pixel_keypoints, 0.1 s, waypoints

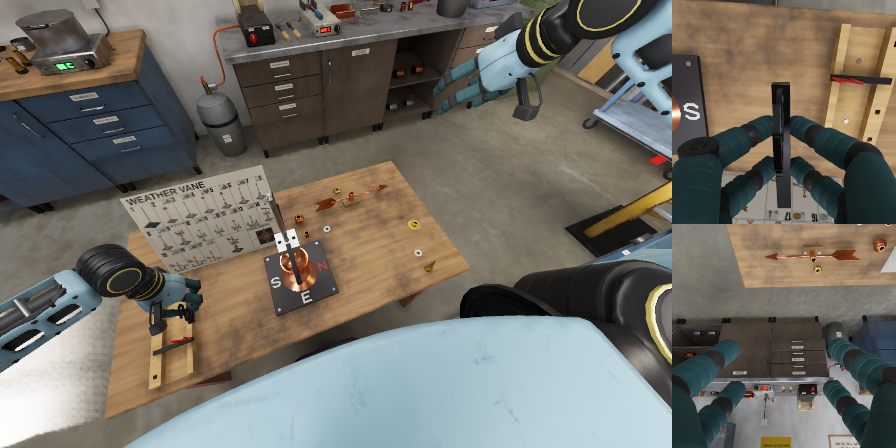R 239 -248 433, -21 -6 98, -94 29 -18, 65, tips 19 -41 131, 19 41 131, -19 40 131, -19 -40 131. L -364 194 551, 0 54 84, -91 34 -22, 5, tips 19 9 130, 19 -12 130, -19 -11 130, -19 11 130. Base. Camera 783, 0 -54 -84

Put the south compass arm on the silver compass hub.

R684245500638302499604314501t500500500i500500499m500500500r500500500 L333563490360591498368591487t500481490i500529482m500529482r500473484 B500499500
